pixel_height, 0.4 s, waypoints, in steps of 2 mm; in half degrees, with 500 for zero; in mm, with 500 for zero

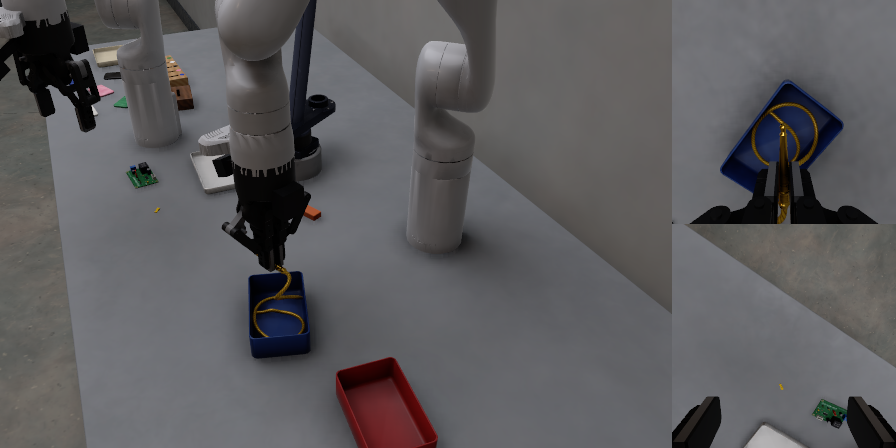R -394 394 820, 0 100 0, -84 0 55, 85. L -88 507 641, 0 100 0, 72 0 70, 7. Camera 1430, 0 59 81, 100 1 0

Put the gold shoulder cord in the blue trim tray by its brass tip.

R065114518 L273289431500521500493
